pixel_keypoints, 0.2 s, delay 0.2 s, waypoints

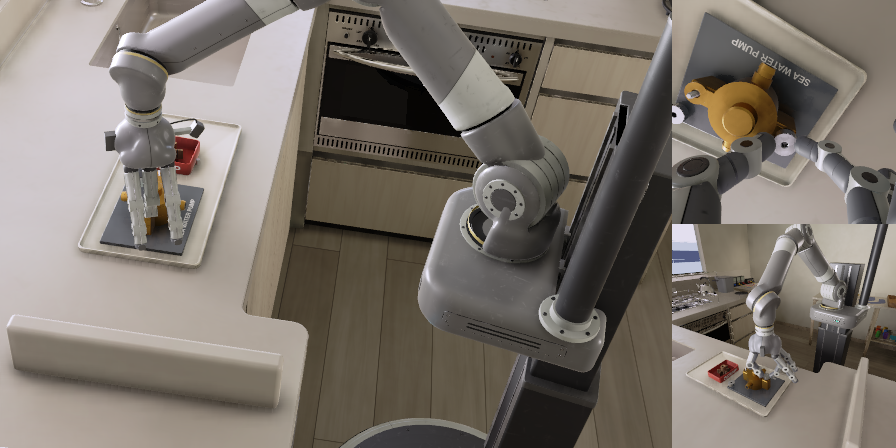R -336 -44 1605, -12 74 66, 34 65 -68, 18, tips 0 -21 174, 30 111 167, 0 21 177, -30 110 169. Camera 1150, 11 -74 -66

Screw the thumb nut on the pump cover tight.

R309381500315456497306467503t500530485i500487507m500454473r500497501
